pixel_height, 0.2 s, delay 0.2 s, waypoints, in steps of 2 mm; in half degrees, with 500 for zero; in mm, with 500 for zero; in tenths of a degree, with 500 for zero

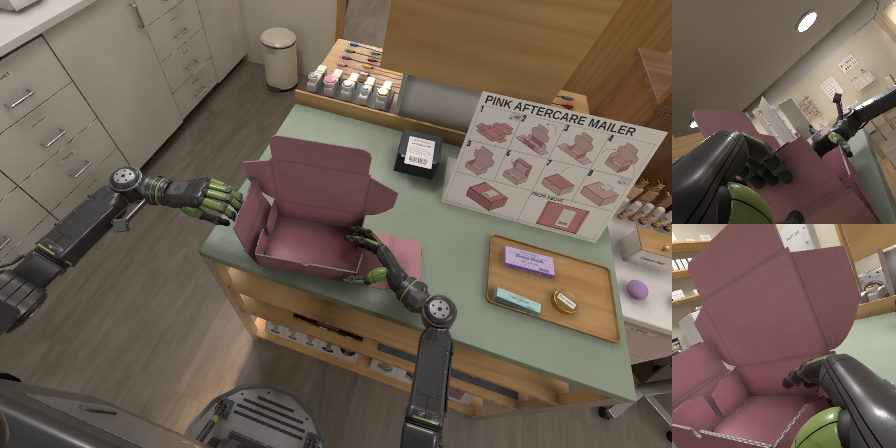R 66 670 341, -90 39 18, 7 -28 96, 91, tips 19 7 126, 21 100 125, 6 126 121, -2 113 118, -28 96 106. L -209 622 414, 75 65 -13, -64 76 11, 31, tips 16 -31 122, 21 -74 125, 4 -82 125, -13 -87 122, -27 -88 109. Base. Camera 1580, 5 83 55, 100 -5 0

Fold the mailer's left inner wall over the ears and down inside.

R347262449493500502505t498490498i500500500m498498501r499498501l500500500 L241221479500500500531t499524503i500488501m500496501r500500500l500500500 B500500499
